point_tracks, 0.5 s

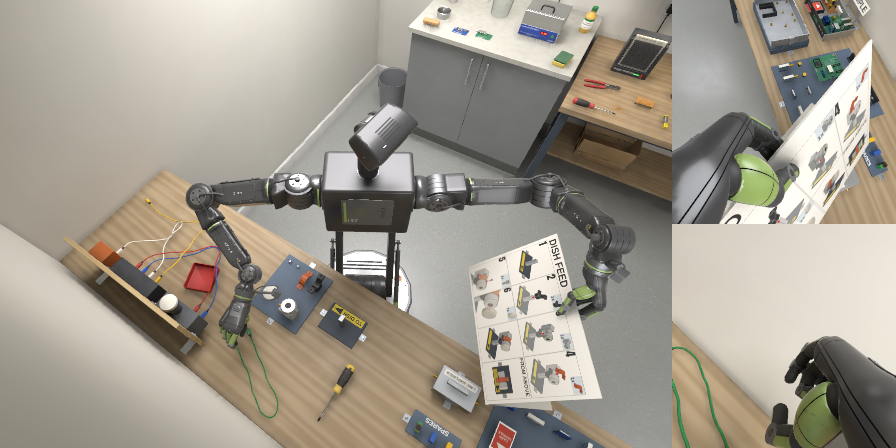R -315 379 1205, -14 85 51, -27 47 -84, 14, tips 17 27 106, 17 67 108, 7 43 74, -10 40 66, -22 39 60. L 579 222 959, -63 55 54, -71 -70 -11, 0, tips 22 -46 121, 23 -59 124, 6 -52 122, -10 -43 56, -22 -42 51. Base. Camera 1364, -5 -53 -85
0: (237.3, 313.6, 1.143)
1: (239.8, 336.7, 1.219)
2: (234.6, 344.4, 1.191)
3: (0.017, 0.027, 0.106)
4: (0.017, 0.067, 0.108)
5: (0.007, 0.043, 0.074)
6: (-0.010, 0.040, 0.066)
7: (-0.022, 0.039, 0.060)
10: (608.8, 288.0, 0.894)
11: (558.1, 306.9, 0.958)
12: (563.1, 312.1, 0.960)
13: (0.022, -0.046, 0.121)
14: (0.023, -0.059, 0.124)
15: (0.006, -0.052, 0.122)
16: (-0.010, -0.043, 0.056)
17: (-0.022, -0.042, 0.051)
base: (0.000, 0.000, 0.000)

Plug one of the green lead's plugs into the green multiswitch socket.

0: (236.9, 313.3, 1.144)
1: (239.5, 336.4, 1.220)
2: (234.3, 344.1, 1.191)
4: (0.018, 0.067, 0.108)
5: (0.007, 0.043, 0.073)
6: (-0.010, 0.041, 0.066)
7: (-0.021, 0.040, 0.059)
10: (608.5, 287.5, 0.893)
11: (557.7, 306.4, 0.957)
12: (562.7, 311.6, 0.959)
13: (0.018, -0.086, 0.087)
14: (0.019, -0.033, 0.110)
15: (0.004, -0.034, 0.110)
16: (-0.010, -0.044, 0.056)
17: (-0.021, -0.041, 0.052)
base: (0.000, 0.001, 0.000)
